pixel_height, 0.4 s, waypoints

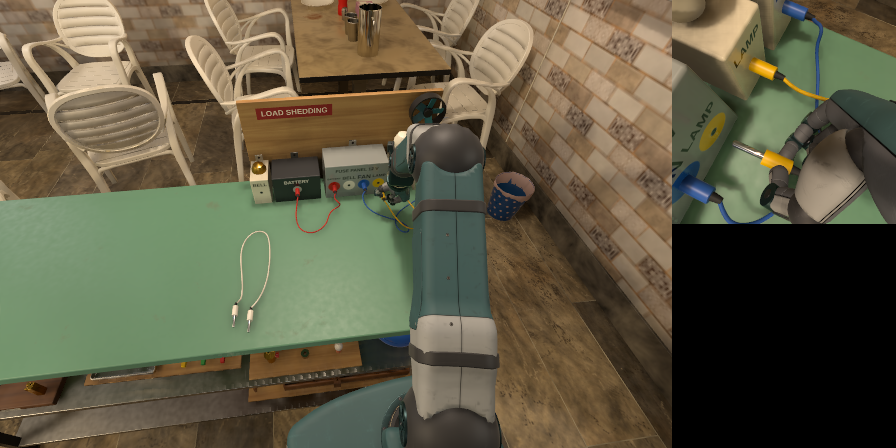R 141 726 744, -58 74 33, 80 59 10, 2, tips 18 34 106, 19 56 107, 6 45 63. Base. Head -15 49. Camera 769, 0 75 66, 100 0 0

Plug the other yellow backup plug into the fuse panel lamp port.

R380198042500500500498t501505498i501495498m500500501 B500500500
